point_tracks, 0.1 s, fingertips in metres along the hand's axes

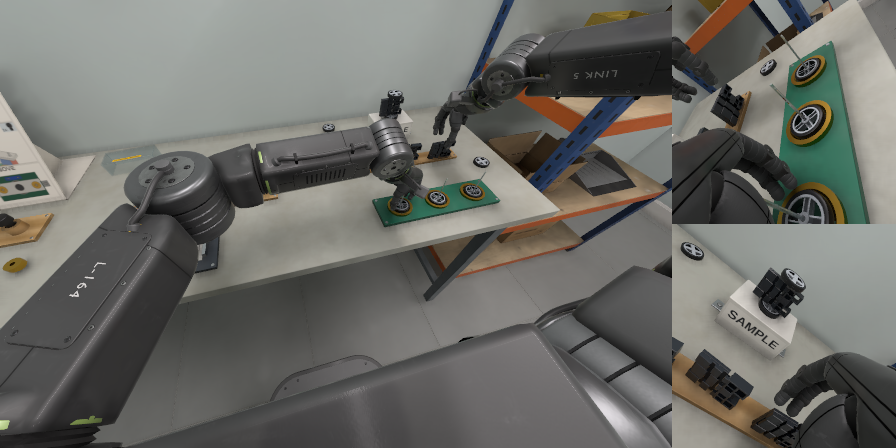R 267 -216 557, 1 61 79, -8 -79 61, 47, tips 13 10 105, 20 69 106, 5 69 105, -8 34 56, -17 33 50. L 159 -59 532, 0 61 80, -72 56 -42, 43, tips 12 -6 104, 20 -61 106, 5 -61 105, -9 -36 47, -18 -35 43. Base. Camera 1222, 0 -60 -80
0: (464.2, 82.5, 0.462)
1: (447.6, 143.7, 0.536)
2: (437.6, 128.8, 0.577)
3 thumb: (0.013, 0.010, 0.105)
4 index: (0.020, 0.069, 0.106)
5 middle: (0.005, 0.069, 0.105)
6 ring: (-0.008, 0.034, 0.056)
7 little: (-0.017, 0.033, 0.050)
10: (416.2, 155.3, 0.437)
11: (393.9, 205.0, 0.519)
12: (409.5, 191.5, 0.546)
13 thumb: (0.012, -0.006, 0.104)
14 index: (0.020, -0.061, 0.106)
15 middle: (0.005, -0.061, 0.105)
16 ring: (-0.009, -0.036, 0.047)
17 little: (-0.018, -0.035, 0.043)
base: (0.000, 0.000, 0.000)

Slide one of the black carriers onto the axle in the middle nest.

0: (438.3, 86.6, 0.495)
1: (426.1, 143.7, 0.570)
2: (417.7, 129.4, 0.610)
6 ring: (-0.008, 0.033, 0.056)
7 little: (-0.018, 0.033, 0.050)
10: (417.6, 138.9, 0.409)
11: (391.2, 196.3, 0.487)
12: (412.6, 178.5, 0.522)
13 thumb: (0.013, 0.003, 0.104)
14 index: (0.020, -0.076, 0.106)
15 middle: (0.005, -0.075, 0.105)
16 ring: (-0.008, -0.034, 0.050)
17 little: (-0.018, -0.035, 0.044)
